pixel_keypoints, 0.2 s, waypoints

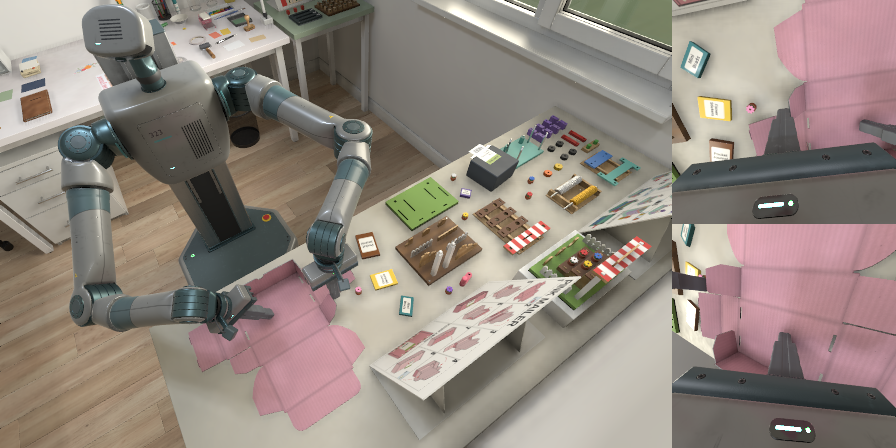R -189 250 985, 49 28 82, -69 70 17, 0. L -3 187 961, 7 60 80, -85 46 -27, 0. Base. Camera 941, -6 -60 -80

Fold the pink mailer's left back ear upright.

R404631518435633517430639517 L485577487482615483491607488 B500500499
